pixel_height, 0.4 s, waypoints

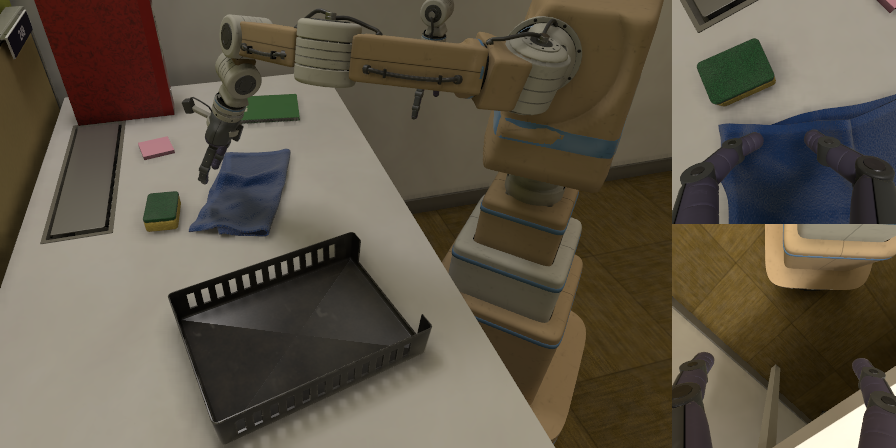R 239 599 1231, 0 100 0, -50 0 -87, 126, tips 0 -74 146, 0 74 147. L -259 583 879, -37 93 8, 22 0 98, 38, tips 0 27 146, 0 -27 146. Camera 672, 0 64 77, 100 0 0

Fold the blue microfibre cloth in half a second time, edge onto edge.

R425101073500500500500i500500500 L232136081501508523498t500499500i500501500
